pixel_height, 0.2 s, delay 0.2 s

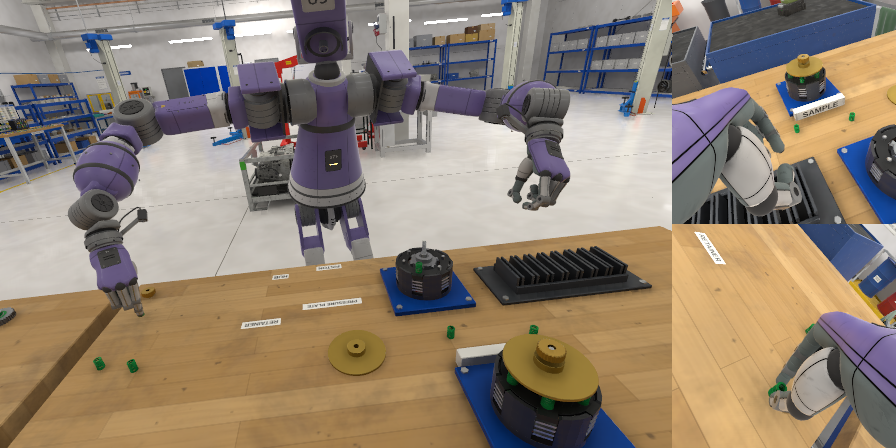R -453 407 555, -1 100 0, 56 1 -83, 1, tips 15 35 124, 16 58 126, 6 44 67, -10 42 58. L 341 274 606, -38 93 -2, -7 0 100, 7, tips 18 -31 106, 18 -63 108, 6 -43 74, -10 -40 66. Base. Camera 440, -4 41 91, 100 9 0

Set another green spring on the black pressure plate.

R169288069499508499499t501509497i501491497m500501496r500501498 L519207167t500500501i500500500m500499499r500500499
